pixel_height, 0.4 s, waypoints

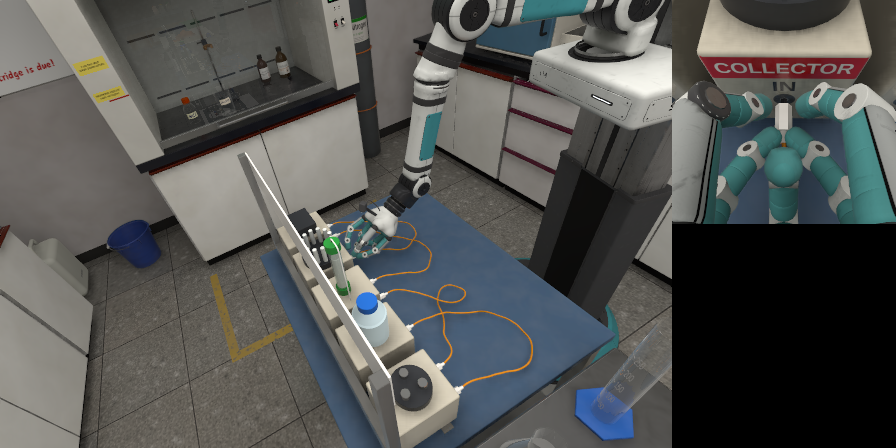R -65 716 682, -73 58 -37, 15 66 74, 23, tips 0 -28 146, 27 -9 147, 4 9 147, 12 -17 93, -11 -1 147. Base. Camera 775, -12 66 75, 98 18 0

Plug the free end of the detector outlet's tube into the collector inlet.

R353251063500500500486t500500500i500500500m496495497r500500500l506502497 B500500500
